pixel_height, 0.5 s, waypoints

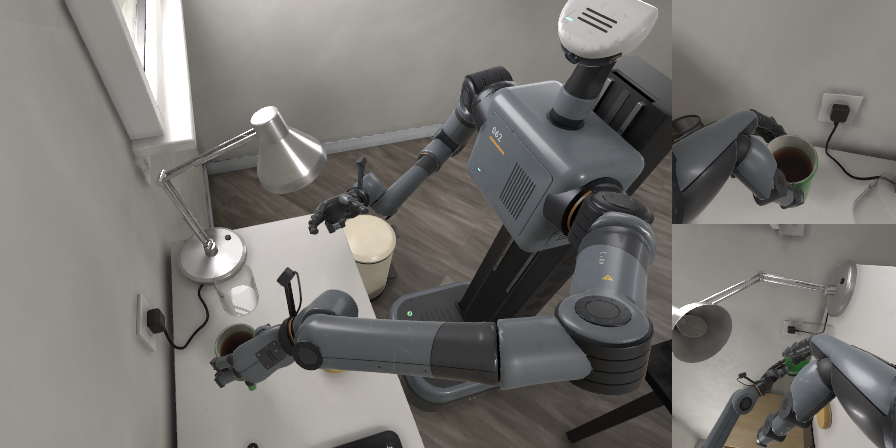R 21 703 583, 10 -51 -85, -95 20 -24, 96, tips 17 -13 122, 29 106 123, 6 107 124, -13 41 66. L -158 713 280, -42 82 39, 69 0 73, 71, tips 15 -3 124, 28 -92 125, 6 -90 125, -14 -43 56. Camera 856, 2 78 63, 100 -2 0

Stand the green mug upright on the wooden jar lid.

R338217153500500500500t500500500i500500500m500499500r500500500 L297334156500500499485t505469497i499517500m500513498r500500500
